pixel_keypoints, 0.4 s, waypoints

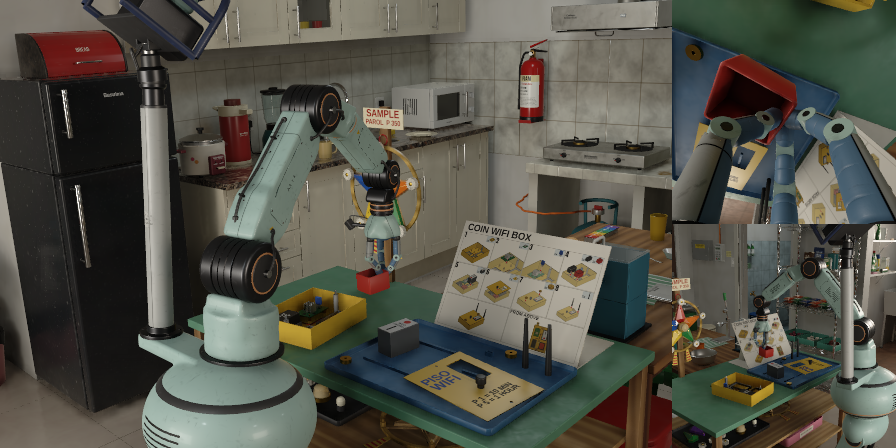R 121 118 1903, 3 97 25, 81 -17 56, 0, tips 0 -9 146, 6 4 145, -5 4 146. Base. Camera 804, -5 -96 -26

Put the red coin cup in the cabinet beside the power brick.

R495517527493584524500580528t500516491i482489487m518489486 B500500500
